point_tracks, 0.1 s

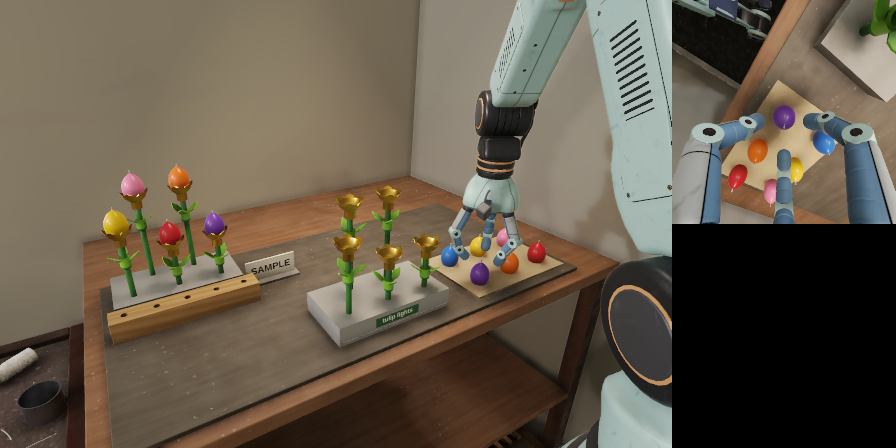R 273 51 782, 2 91 41, -56 -33 76, 50, tips 0 -33 147, 29 17 146, -29 17 147. Base. Camera 452, -2 -91 -41
0: (490.8, 189.4, 0.732)
1: (498.4, 258.0, 0.755)
2: (467.0, 243.5, 0.808)
3: (0.000, -0.033, 0.147)
4: (0.029, 0.017, 0.146)
5: (-0.029, 0.017, 0.147)
base: (0.000, 0.000, 0.000)

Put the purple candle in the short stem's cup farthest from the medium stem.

0: (490.1, 194.3, 0.736)
1: (497.6, 262.4, 0.759)
2: (466.6, 247.7, 0.812)
